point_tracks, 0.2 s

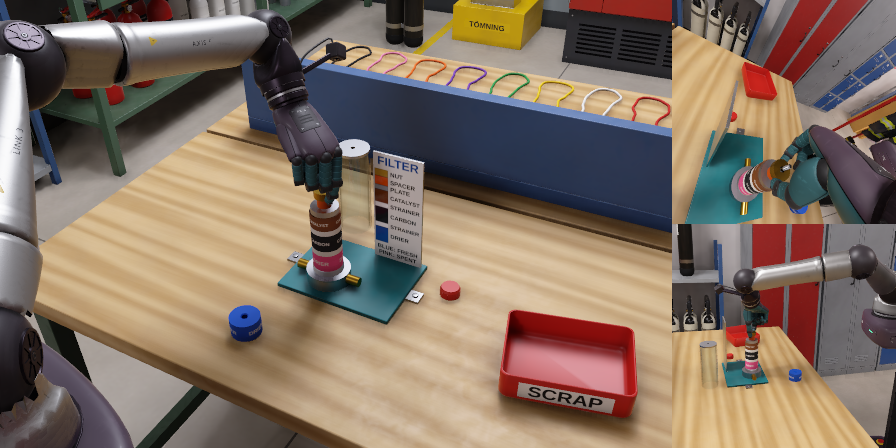R -20 -49 1069, 4 81 59, 52 48 -70, 12, tips 16 28 124, 15 65 125, 7 44 72, -10 40 64, -21 39 57. Base. Camera 762, -5 -81 -59
0: (317.0, 118.0, 0.998)
1: (316.4, 185.2, 1.080)
2: (327.1, 194.7, 1.058)
3: (0.016, 0.028, 0.124)
4: (0.015, 0.065, 0.125)
5: (0.007, 0.044, 0.072)
6: (-0.010, 0.040, 0.064)
7: (-0.021, 0.039, 0.057)
base: (0.000, 0.000, 0.000)

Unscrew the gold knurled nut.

0: (317.8, 117.6, 0.997)
1: (316.1, 188.7, 1.071)
2: (328.6, 190.9, 1.064)
3: (0.016, 0.046, 0.118)
4: (0.018, 0.048, 0.119)
5: (0.007, 0.044, 0.069)
6: (-0.010, 0.040, 0.061)
7: (-0.020, 0.039, 0.056)
